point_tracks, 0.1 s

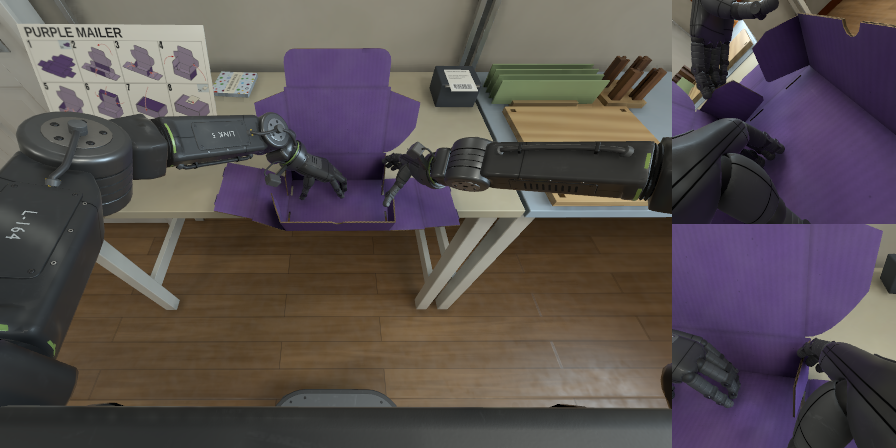R 99 -85 628, -66 47 59, 12 -71 70, 81, tips 13 -31 89, 19 111 89, 3 111 91, -10 111 88, -26 105 70. L -34 -70 702, 2 56 83, -100 7 -3, 81, tips 13 7 104, 17 -87 105, 4 -89 104, -10 -90 103, -23 -86 87. Base. Head 0 55. Camera 1372, 0 -57 -82
0: (428.6, 148.8, 0.557)
1: (381.0, 198.7, 0.593)
2: (381.5, 169.9, 0.663)
3: (0.013, -0.031, 0.089)
4: (0.019, 0.111, 0.089)
5: (0.003, 0.111, 0.091)
6: (-0.010, 0.111, 0.088)
7: (-0.026, 0.105, 0.070)
10: (317.6, 156.5, 0.602)
11: (299.8, 195.4, 0.700)
12: (341.7, 192.4, 0.703)
13: (0.013, 0.007, 0.104)
14: (0.017, -0.087, 0.105)
15: (0.004, -0.089, 0.104)
16: (-0.010, -0.090, 0.103)
17: (-0.023, -0.086, 0.087)
base: (0.000, 0.000, 0.000)
head: (0.003, 0.968)

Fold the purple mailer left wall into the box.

0: (426.5, 155.5, 0.560)
1: (379.3, 204.8, 0.595)
2: (379.9, 175.5, 0.666)
3: (0.012, -0.031, 0.089)
4: (0.017, 0.109, 0.091)
6: (-0.010, 0.112, 0.088)
7: (-0.026, 0.106, 0.070)
10: (318.1, 159.0, 0.609)
11: (299.6, 197.3, 0.706)
12: (341.2, 194.7, 0.710)
13: (0.013, 0.008, 0.104)
14: (0.017, -0.088, 0.105)
15: (0.003, -0.089, 0.105)
17: (-0.023, -0.087, 0.086)
